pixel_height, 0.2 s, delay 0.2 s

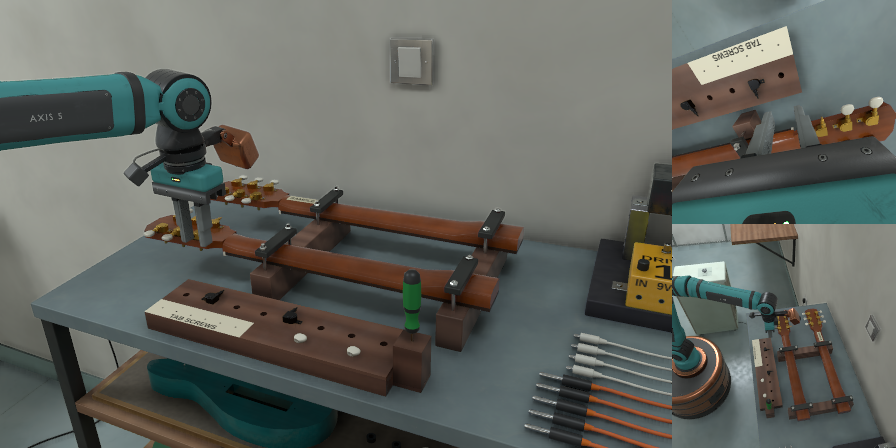R -247 432 901, 0 100 0, -87 0 50, 29. Base. Camera 555, -2 42 91, 100 4 0

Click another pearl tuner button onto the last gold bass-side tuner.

R235260113499509499500 B500500500
